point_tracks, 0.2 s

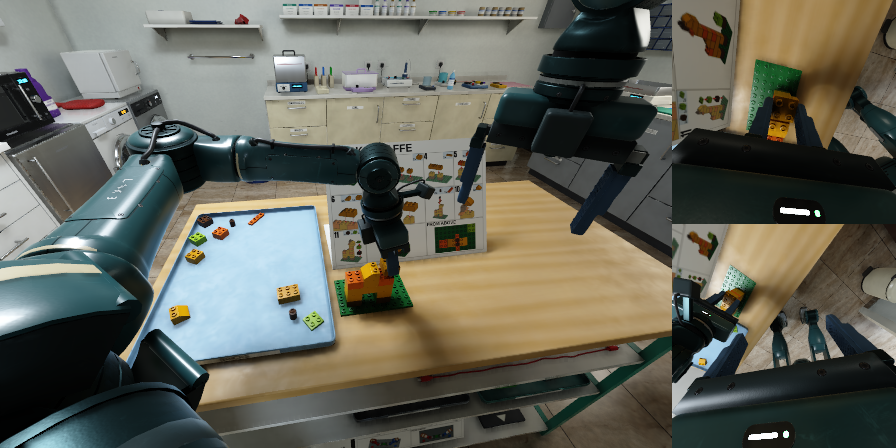R 218 -22 313, 0 81 59, 84 32 -43, 110. L 106 76 518, 21 76 61, 16 59 -79, 31. Base. Camera 483, 0 -81 -59
0: (571.0, 94.9, 0.242)
1: (460.3, 190.3, 0.341)
2: (585.7, 222.0, 0.285)
10: (382.4, 213.7, 0.445)
11: (392.8, 270.6, 0.498)
12: (384.6, 252.6, 0.538)
base: (0.000, 0.000, 0.000)

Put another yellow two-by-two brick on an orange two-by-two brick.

0: (571.1, 94.9, 0.242)
1: (460.4, 190.4, 0.341)
2: (585.8, 222.0, 0.285)
10: (378.7, 213.7, 0.446)
11: (387.0, 265.2, 0.511)
12: (383.9, 258.1, 0.527)
